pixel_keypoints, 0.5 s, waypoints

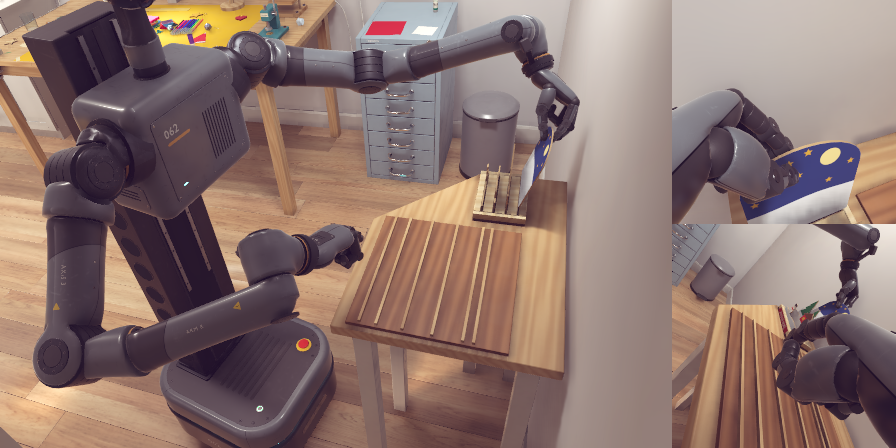R 17 77 960, 39 59 71, 56 -76 33, 0, tips 35 77 94, 30 110 121, 6 40 65, -13 37 59. L 447 -187 1108, -25 95 17, -94 -28 21, 0, tips 17 -41 123, 24 -55 125, 6 -53 123, -14 -42 56. Base. Camera 805, -11 -75 -65

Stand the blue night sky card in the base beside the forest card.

Rt501500500i500499500m500500500r500500500 L724293511701375511713379510t503476489i499513494m500510495r500500500 B500500500
